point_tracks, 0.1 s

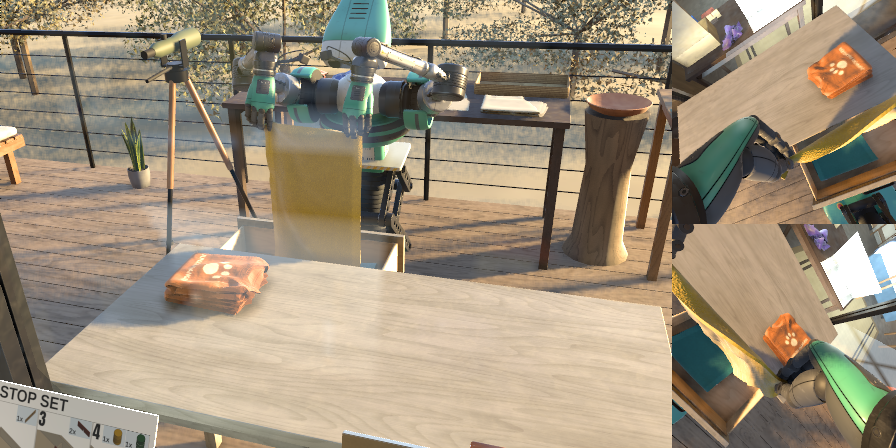R -190 -273 1766, -8 64 76, -6 76 -65, 0, tips 15 40 124, 21 51 126, 3 48 126, -13 47 122, -28 49 109. L 40 -250 1714, -1 63 78, 20 -76 62, 0, tips 15 -40 125, 21 -55 127, 3 -55 127, -12 -47 122, -27 -49 109. Base. Camera 1733, -4 -89 -45
0: (266.3, 89.3, 1.675)
1: (266.7, 121.9, 1.772)
2: (265.8, 126.6, 1.759)
3: (0.015, 0.040, 0.124)
4: (0.021, 0.051, 0.126)
5: (0.003, 0.048, 0.126)
6: (-0.013, 0.047, 0.122)
7: (-0.028, 0.049, 0.109)
10: (350.9, 94.6, 1.621)
11: (350.5, 127.3, 1.720)
12: (349.0, 132.3, 1.708)
13: (0.015, -0.040, 0.125)
14: (0.021, -0.055, 0.127)
15: (0.003, -0.055, 0.127)
16: (-0.012, -0.047, 0.122)
17: (-0.027, -0.049, 0.109)
base: (0.000, 0.000, 0.000)

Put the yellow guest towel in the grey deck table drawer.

0: (267.2, 93.7, 1.679)
1: (267.0, 125.7, 1.777)
2: (266.3, 130.6, 1.764)
3: (0.020, 0.079, 0.101)
4: (0.018, 0.025, 0.113)
5: (0.005, 0.036, 0.119)
6: (-0.013, 0.048, 0.122)
7: (-0.028, 0.050, 0.109)
10: (351.6, 98.3, 1.628)
11: (350.8, 130.4, 1.728)
12: (349.5, 135.4, 1.716)
13: (0.021, -0.081, 0.101)
14: (0.019, -0.029, 0.115)
15: (0.005, -0.041, 0.119)
